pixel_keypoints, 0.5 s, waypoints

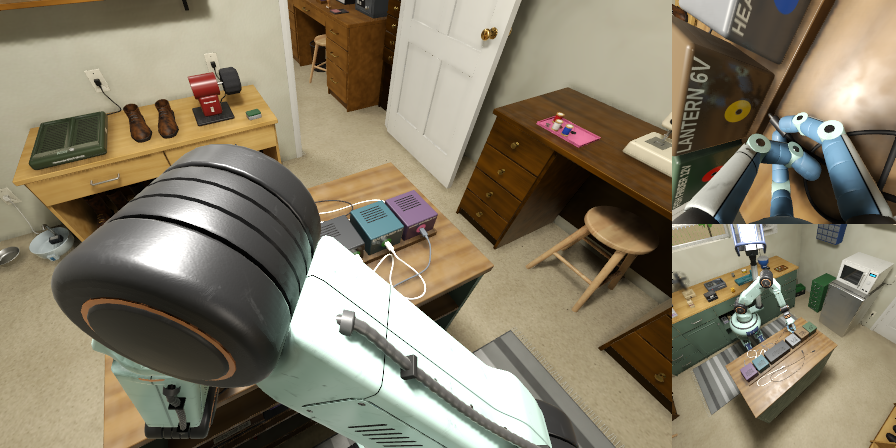R -263 250 644, -25 3 97, 30 95 4, 17, tips 0 28 102, 7 -2 141, -14 2 147. Base. Camera 1527, 0 -67 -75

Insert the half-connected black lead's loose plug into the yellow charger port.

R366707453372662460376678460t500500499i484498490m517497492 B500500500
